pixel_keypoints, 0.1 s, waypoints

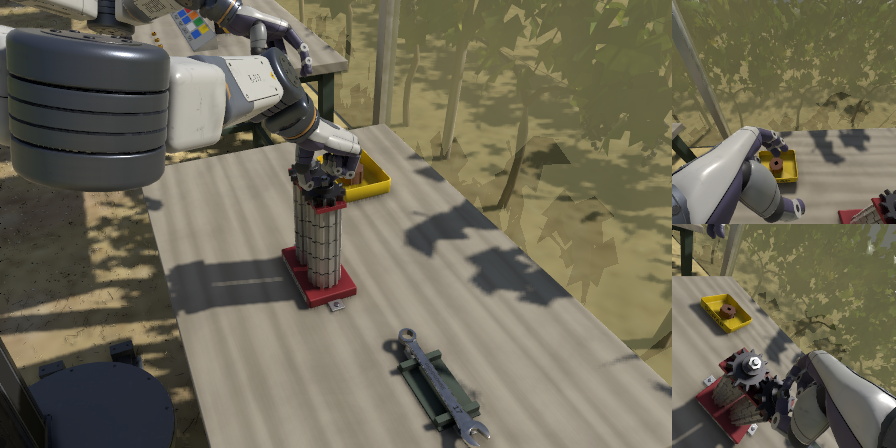R -16 -59 835, -2 79 61, 80 -36 49, 5, tips 18 32 106, 18 60 109, 6 45 62, -11 42 56, -22 41 51. L -92 -279 996, 35 93 15, -78 37 -50, 69, tips 15 -5 124, 24 -89 126, 6 -89 125, -10 -40 66, -21 -39 59. Base. Camera 677, 1 -79 -61

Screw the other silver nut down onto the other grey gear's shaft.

R488338501481442510494444491t500506497i501490495m500500500r500500500l501499501 L426180501429283499470266502t500500500i500500500m500499500r500500499l500500499 B500500500
